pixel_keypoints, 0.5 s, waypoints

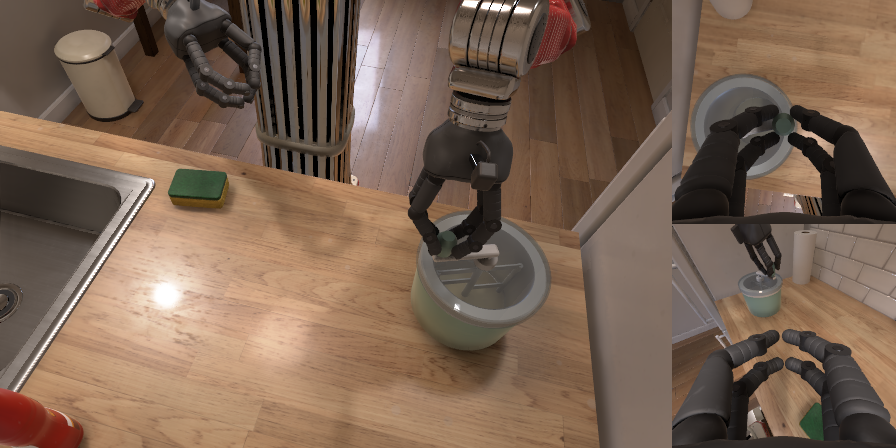R -133 -191 628, 60 80 1, -72 54 -42, 2, tips 18 -12 144, 18 6 145, -18 8 144, -18 -8 144. L 136 18 537, -7 84 53, -99 -12 5, 12, tips 18 14 146, 18 -14 146, -18 -12 147, -18 13 146. Camera 632, 3 -59 -81

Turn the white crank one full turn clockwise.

R359203500413299499403306502t500515492i500480488m500479488r500521488 L631355538598487534620492534t500500500i500501500m500500499r500500500
